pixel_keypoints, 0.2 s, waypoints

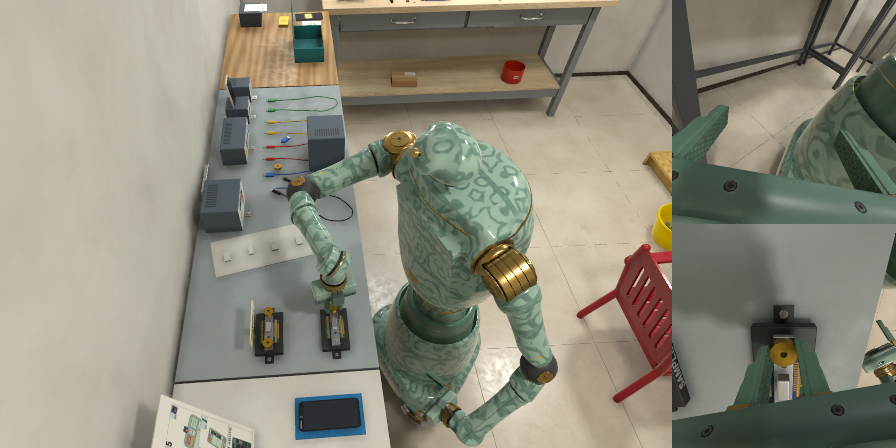R -6 229 1285, 0 65 76, 95 -23 20, 26. L 259 523 1481, -59 -33 73, 76 -54 37, 110. Base. Camera 2029, 1 -65 -76

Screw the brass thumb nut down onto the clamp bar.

R497586500487621503506621496 L608777500 B500500500
